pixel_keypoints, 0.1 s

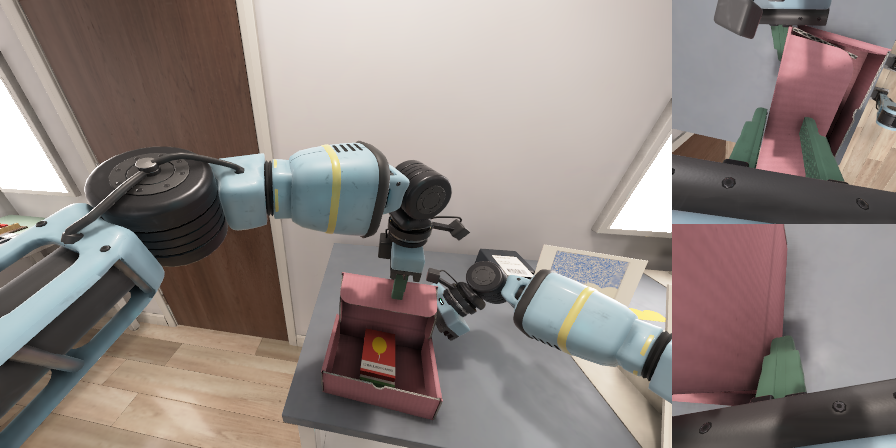R 175 253 539, -70 63 34, 0 -47 88, 0. L 122 121 447, 1 83 56, -20 56 -81, 34. Base. Camera 528, 0 -88 -47

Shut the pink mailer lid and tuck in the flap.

R615618499572662498570651498 L570524492560608502560580491
